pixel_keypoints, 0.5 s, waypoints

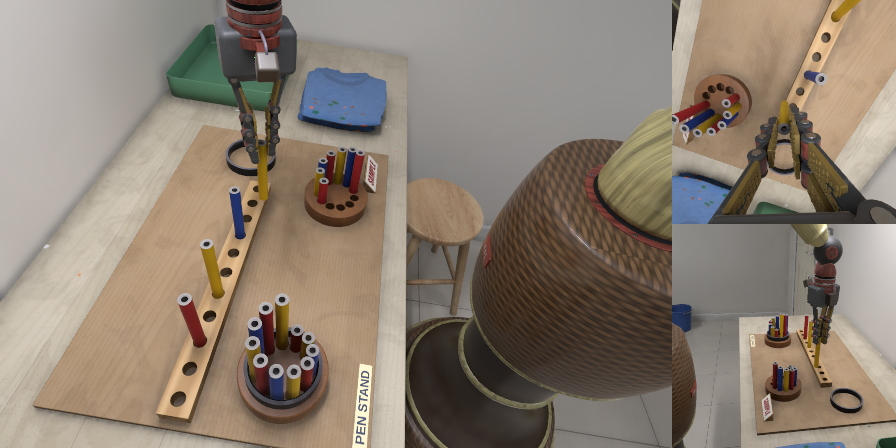R -114 -123 600, -10 65 75, -94 18 -28, 14. Camera 553, 10 -65 -75

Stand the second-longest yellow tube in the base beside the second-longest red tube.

R504289504505394502487398504
